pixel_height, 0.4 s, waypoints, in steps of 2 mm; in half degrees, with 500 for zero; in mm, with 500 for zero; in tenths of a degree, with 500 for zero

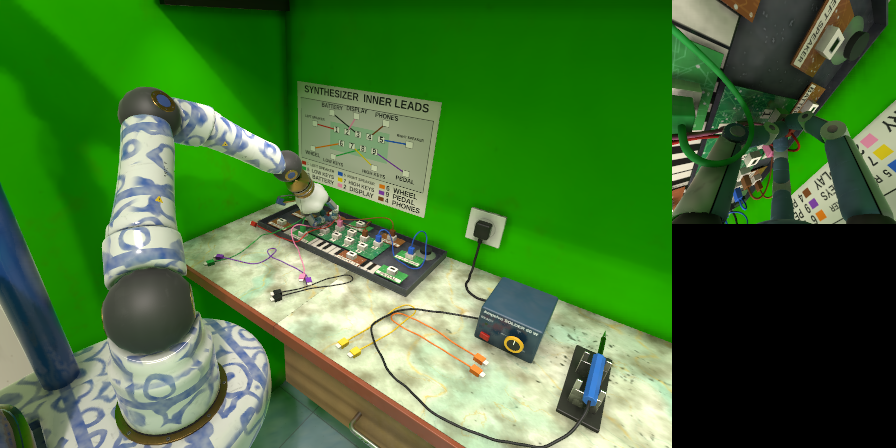R -14 503 978, 38 79 49, 49 -62 61, 2, tips 0 -3 141, 12 3 145, -12 2 145. Base. Camera 1427, 1 47 88, 100 -3 0

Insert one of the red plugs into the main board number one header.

R326219458499500500502t500507496i477491485m524491484 B500500500
